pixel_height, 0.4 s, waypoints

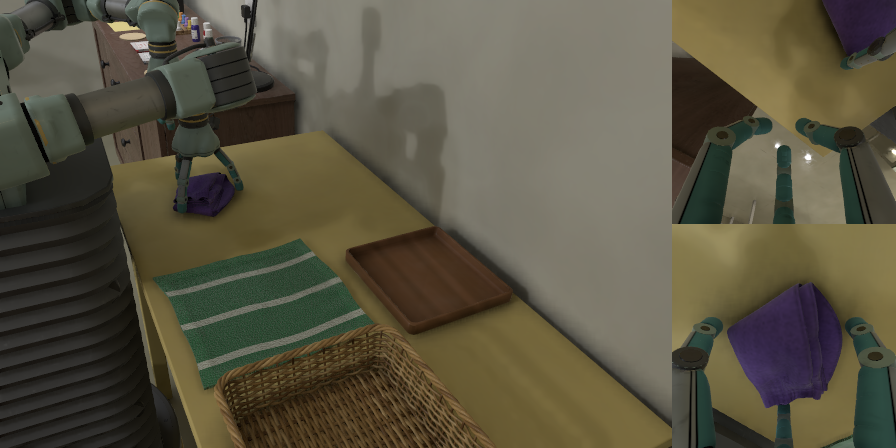R -270 608 1089, 0 100 0, 71 0 -71, 142, tips 0 -82 146, 71 41 147, -71 41 146. L -364 526 1266, 0 100 0, 15 0 -99, 32, tips 0 24 147, 21 -12 147, -21 -12 147. Base. Camera 634, 2 53 85, 100 -3 0

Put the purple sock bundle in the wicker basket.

R200192015499500500500i500500500m500500500 L171119108500500500501i500500500m500500500 B500500500
